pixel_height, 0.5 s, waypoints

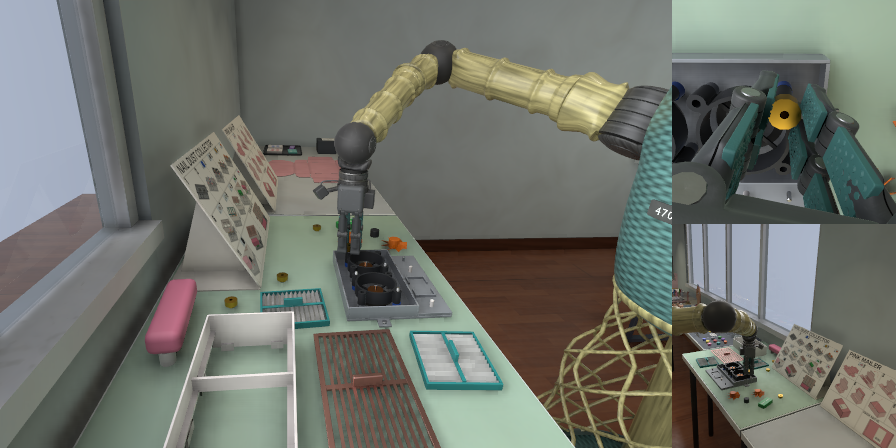R 46 361 801, 0 100 1, 17 -1 99, 21. Base. Camera 426, 1 36 93, 100 -4 0

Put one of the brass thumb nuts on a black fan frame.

R349243063501620501496 B500500500
